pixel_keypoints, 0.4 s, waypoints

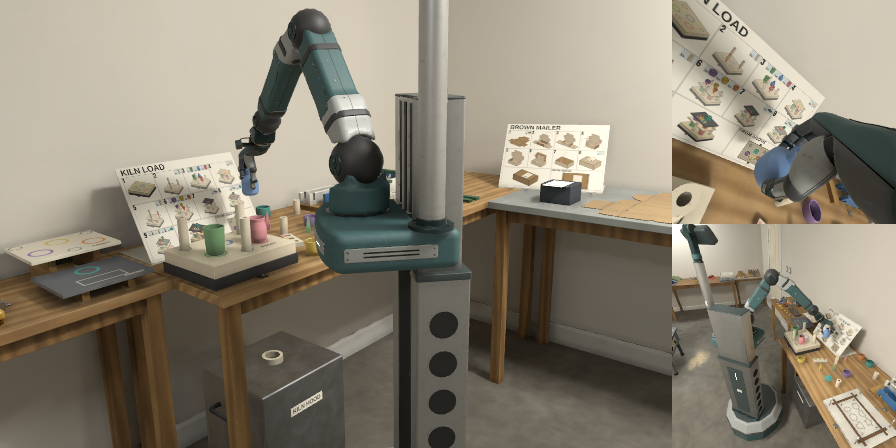R -268 -128 1799, -2 94 34, -50 -30 81, 43, tips 15 15 125, 21 74 125, 4 74 125. Base. Camera 1326, -3 -97 -25

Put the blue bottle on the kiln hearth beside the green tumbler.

R387367415394432419385427411t501510499i500494499m500497499 B500500500
